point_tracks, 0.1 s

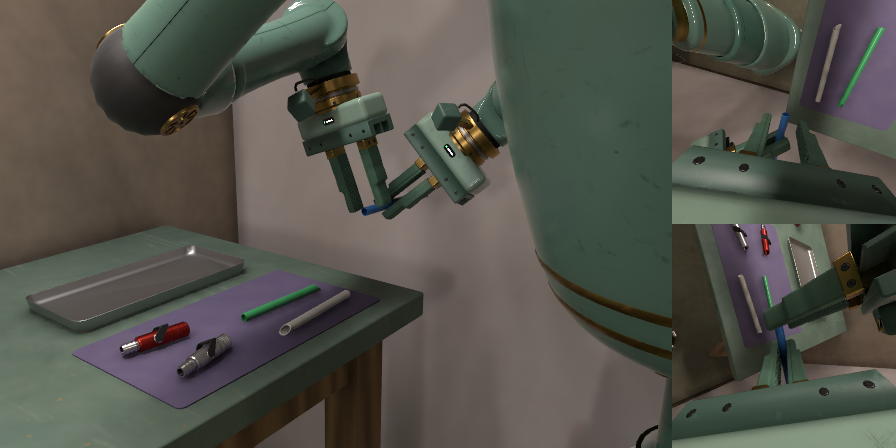R 68 -25 840, -75 60 29, -54 -80 26, 9. L 40 -31 810, 31 94 14, -71 14 69, 36. Camera 1175, 0 -96 -27
0: (461.8, 145.7, 0.805)
1: (393.8, 213.1, 0.836)
2: (381.2, 195.1, 0.844)
10: (336.7, 105.7, 0.793)
11: (350.5, 201.6, 0.829)
12: (383.6, 194.4, 0.791)

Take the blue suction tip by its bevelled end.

0: (461.6, 145.5, 0.805)
1: (391.8, 210.2, 0.837)
2: (382.8, 197.4, 0.843)
10: (334.9, 101.1, 0.792)
11: (348.7, 197.3, 0.828)
12: (381.9, 189.9, 0.790)
